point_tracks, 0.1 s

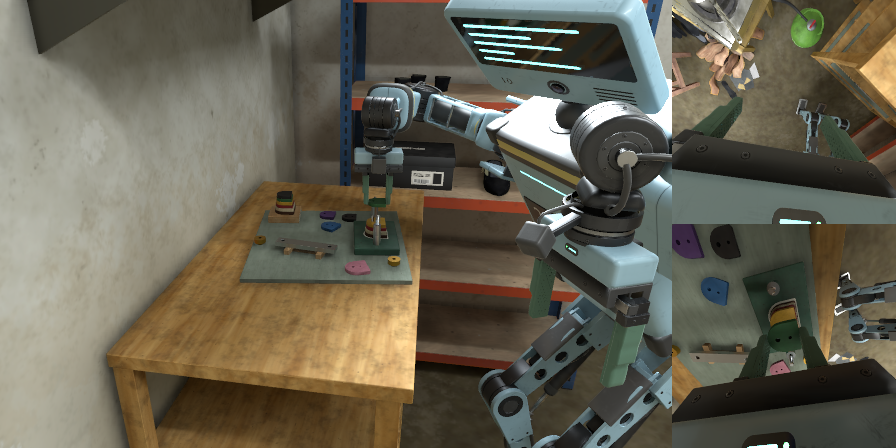R 99 -61 1261, 0 92 40, 100 1 -2, 41. L 252 120 554, 0 92 40, -25 -39 89, 110. Base. Camera 575, 0 -92 -40
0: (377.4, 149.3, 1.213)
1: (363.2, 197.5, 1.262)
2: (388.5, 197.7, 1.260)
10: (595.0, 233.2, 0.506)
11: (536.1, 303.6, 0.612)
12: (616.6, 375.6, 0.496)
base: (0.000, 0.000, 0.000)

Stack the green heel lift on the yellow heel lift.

0: (377.4, 152.2, 1.216)
1: (364.4, 200.2, 1.264)
2: (387.1, 200.4, 1.263)
10: (595.0, 232.9, 0.506)
11: (536.1, 303.3, 0.611)
12: (616.6, 375.3, 0.496)
